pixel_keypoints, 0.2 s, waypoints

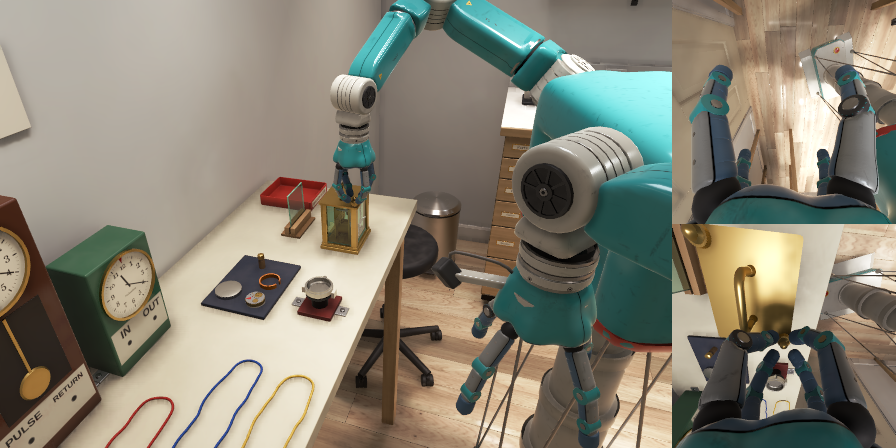R 40 -61 999, 3 86 50, 50 43 -75, 20, tips 0 -17 123, 16 0 123, 0 16 123, -17 0 123. L 188 150 462, 4 86 51, -40 -45 80, 126, tips 0 73 123, 73 0 123, 0 -73 123, -73 0 123. Base. Camera 604, -3 -86 -51

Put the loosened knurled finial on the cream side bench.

R517376500517451500518461501t500502499i500500500m500501500r502500499 L713580499 B500500500
